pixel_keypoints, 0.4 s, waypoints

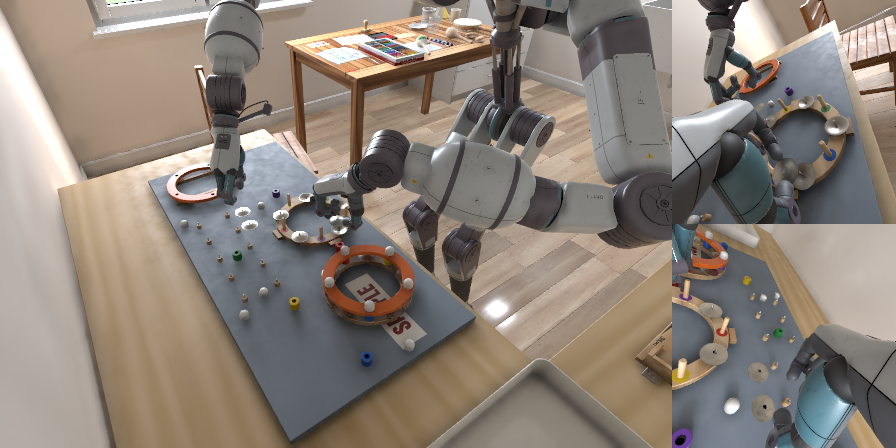R -256 -73 1020, 0 78 63, -9 63 -77, 25, tips 24 27 133, 25 90 135, 8 54 93. L 0 -4 938, -1 76 65, 85 35 -39, 18, tips 24 -31 134, 25 -84 135, 9 -56 79. Base. Camera 1428, -1 -76 -64

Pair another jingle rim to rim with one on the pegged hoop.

R392394500402450497397463503t500499500i500500500m500500500 L502439523505502525497498518t500498499i501504499m500500500 B500500500
